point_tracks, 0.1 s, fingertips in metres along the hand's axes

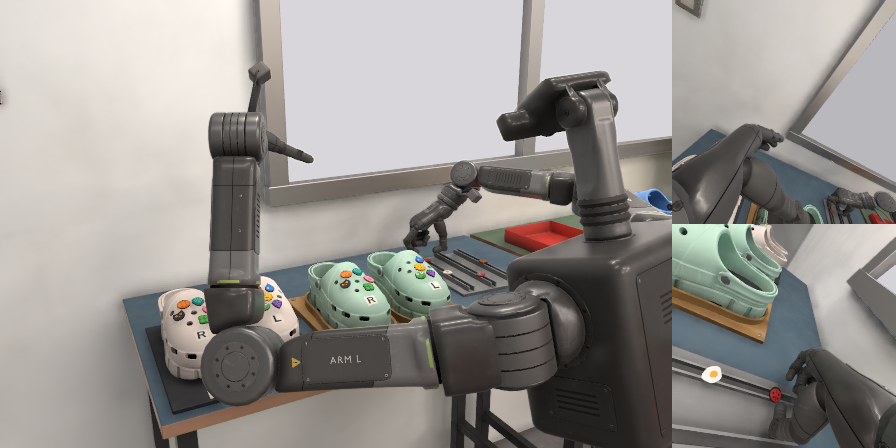R 228 79 1439, 1 96 26, -99 5 -14, 20, tips 16 23 107, 17 71 108, 6 43 74, -10 40 66, -21 40 59. L -95 -122 996, 59 16 79, 77 18 -61, 96, tips 15 12 123, 21 -106 124, 4 -106 125, -13 -107 122, -28 -104 102. Base. Camera 509, -3 -96 -27
0: (426.4, 208.1, 1.407)
1: (432.3, 253.6, 1.441)
2: (417.2, 254.4, 1.436)
3 thumb: (0.016, 0.023, 0.107)
4 index: (0.017, 0.071, 0.108)
5 middle: (0.006, 0.043, 0.074)
6 ring: (-0.010, 0.040, 0.066)
7 little: (-0.021, 0.040, 0.059)
10: (230.3, 134.5, 0.902)
11: (305.0, 157.3, 0.961)
12: (258.2, 150.1, 1.032)
13 thumb: (0.015, 0.012, 0.123)
14 index: (0.021, -0.106, 0.124)
15 middle: (0.004, -0.106, 0.125)
16 ring: (-0.013, -0.107, 0.122)
17 little: (-0.028, -0.104, 0.102)
base: (0.000, 0.000, 0.000)

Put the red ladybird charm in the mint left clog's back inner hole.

0: (426.4, 210.3, 1.407)
1: (432.0, 255.6, 1.443)
2: (417.1, 256.4, 1.437)
4 index: (0.016, 0.071, 0.108)
7 little: (-0.022, 0.040, 0.059)
10: (230.3, 134.8, 0.902)
11: (305.0, 157.4, 0.961)
12: (258.2, 150.3, 1.032)
